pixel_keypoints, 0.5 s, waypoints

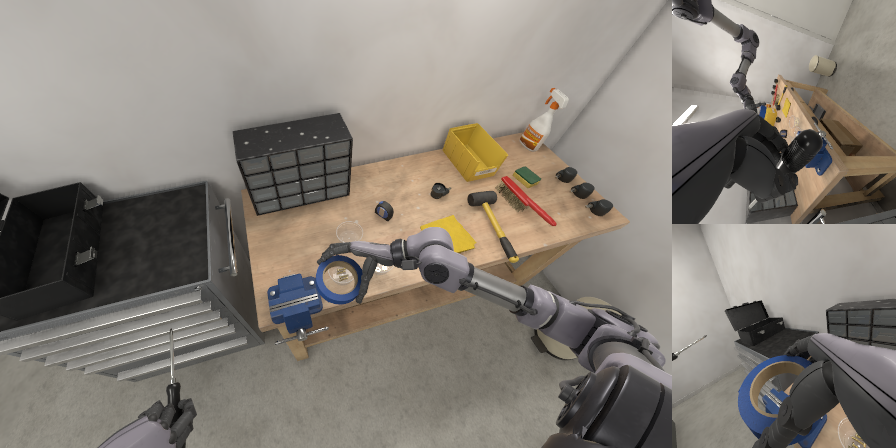R 11 129 660, -61 76 25, -69 -65 31, 96, tips 16 -15 122, 26 109 121, 5 109 122, -17 115 116, -42 110 98. L -288 338 500, -13 -6 99, -95 29 -11, 20, tips 15 -30 124, 22 -65 125, 5 -64 125, -12 -43 56, -28 -40 51. Base. Head -40 54. Camera 1804, 0 -58 -81

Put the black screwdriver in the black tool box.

R536524500520606501488556498t501514504i499493502m500491501r500500500l500500500 L298869500330787501345779498t501484496i499509497m500507497r500500500l500500500 B656503653
